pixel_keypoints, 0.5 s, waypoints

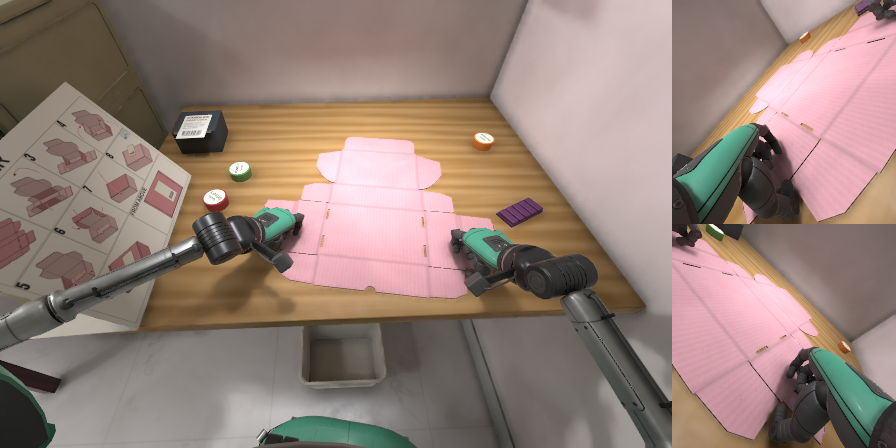R 261 84 613, -2 51 86, -22 -84 49, 25, tips 15 19 106, 17 74 107, 6 44 74, -10 40 66, -21 39 60. L -103 46 651, 8 51 85, -47 78 -42, 24, tips 15 -20 106, 16 -74 108, 6 -43 74, -10 -40 66, -21 -39 60. Base. Head 8 45. Camera 528, -1 -64 -77

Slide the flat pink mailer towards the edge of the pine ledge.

R665534436640593442628557450t506499500i500500500m500500500r500500500l500500500 L429497443438556449450527455t506501501i500501500m500500500r500500500l500501500 B500500500 E500500
